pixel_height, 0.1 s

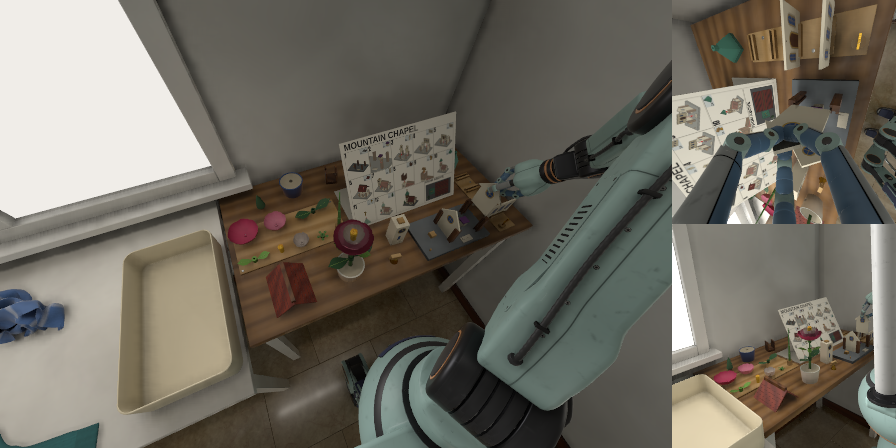R 476 571 495, -22 87 43, -23 38 -89, 0, tips 0 -6 145, 6 2 145, -10 6 146. Base. Camera 763, 0 84 54, 100 0 0

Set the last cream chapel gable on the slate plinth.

R494188187500500500523t500520486i475487478m529482477 B500500500
